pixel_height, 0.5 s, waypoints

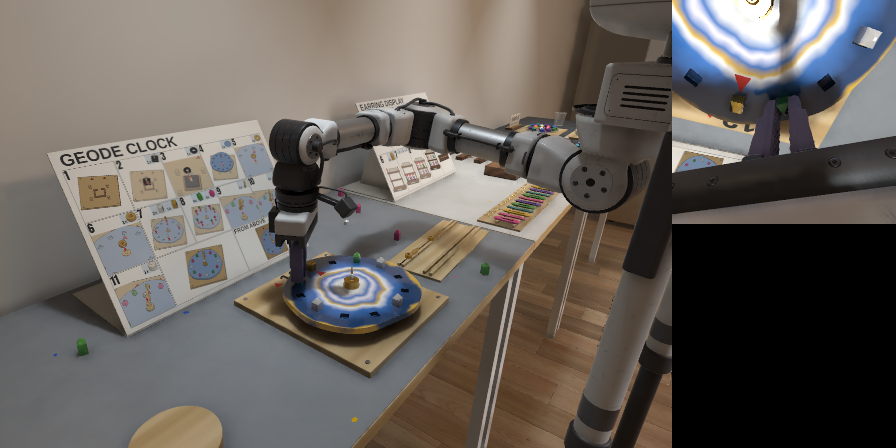R -58 365 661, 0 100 1, -14 1 -99, 11. Base. Camera 426, 1 38 92, 100 -1 0

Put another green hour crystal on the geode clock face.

R298273058500500500511 B500500500
